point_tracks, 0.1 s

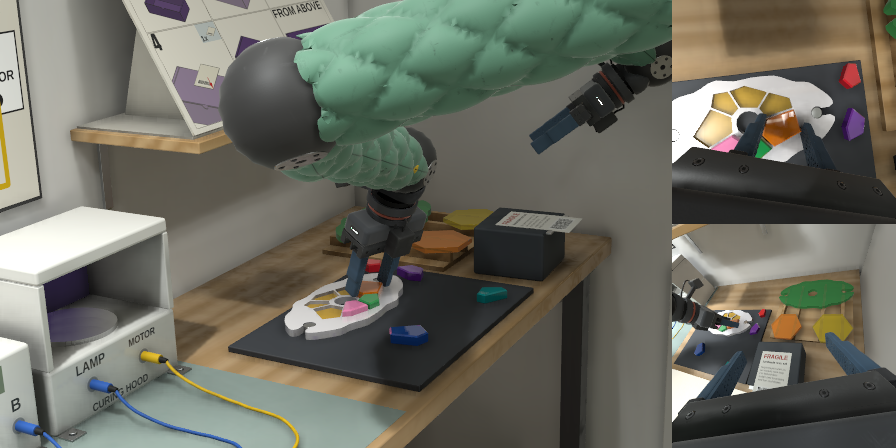R 316 -130 1736, -78 58 23, 15 -18 97, 110. L 47 82 1601, -20 80 56, 78 -21 59, 49. Camera 578, -4 -96 -29
0: (603.2, 91.9, 1.708)
1: (539.7, 144.0, 1.672)
2: (537.7, 134.8, 1.799)
10: (387.4, 212.6, 1.533)
11: (386.4, 274.5, 1.621)
12: (349.5, 286.3, 1.580)

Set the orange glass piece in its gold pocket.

0: (603.3, 91.9, 1.708)
1: (539.7, 144.0, 1.672)
2: (537.7, 134.8, 1.798)
10: (387.0, 213.1, 1.533)
11: (390.3, 273.3, 1.625)
12: (345.3, 288.1, 1.576)
